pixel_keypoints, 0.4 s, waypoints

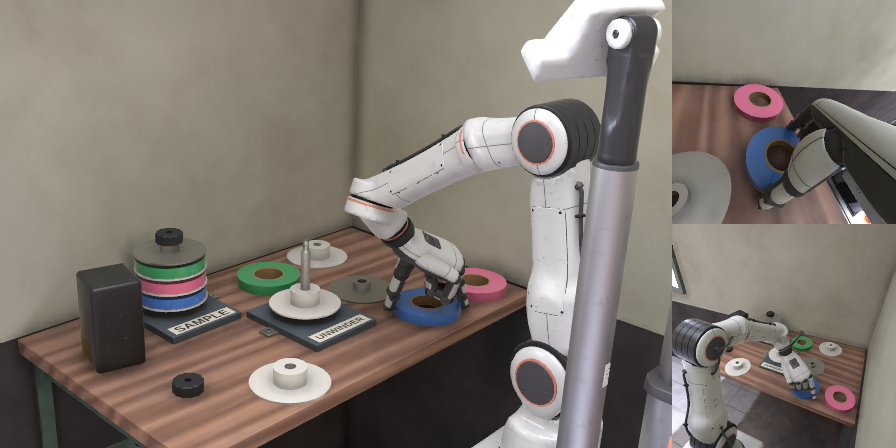R 183 155 1734, -5 82 57, 99 -2 11, 90, tips 21 -9 177, 22 142 178, 9 61 93, -14 58 83, -30 58 75. Base. Camera 757, 2 -94 -34

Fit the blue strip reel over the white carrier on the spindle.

R595487483562566480608560487t500519503i501481504m500502497r499502497l500501497 B500500500
